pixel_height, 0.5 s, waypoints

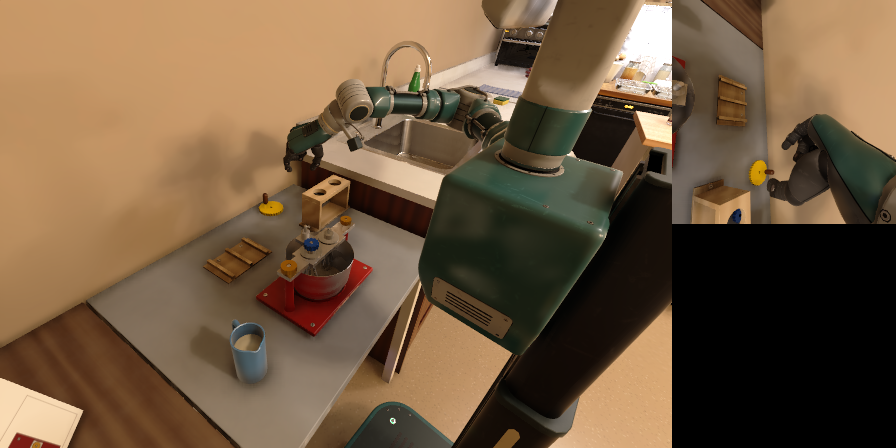R -65 380 778, -11 91 39, -96 0 -28, 29, tips 14 16 124, 15 77 126, 6 44 74, -10 40 66, -22 39 59. Base. Camera 627, 4 58 81, 100 -7 0

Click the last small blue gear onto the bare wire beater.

R301148252501566500499t500500500i500499500m500500500r500500500l500500500 B500500500
